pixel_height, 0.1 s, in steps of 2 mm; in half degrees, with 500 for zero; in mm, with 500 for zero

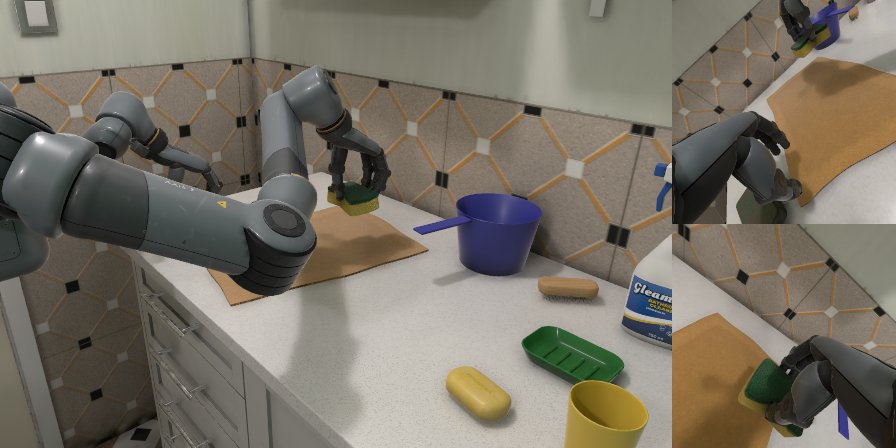R 38 350 970, 0 100 -1, 82 0 58, 46, tips 17 13 124, 26 76 125, 6 75 125, -15 71 121. L -283 402 1014, 3 100 1, -86 4 -51, 48, tips 17 -15 124, 26 -79 125, 6 -79 124, -15 -79 121. Camera 1398, 0 40 92, 100 0 0

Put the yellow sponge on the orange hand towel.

R342198508500503499485t500506500i500497500m500498499r500498500 L194210493501501500501t500501500i500500500m500500500r500500500
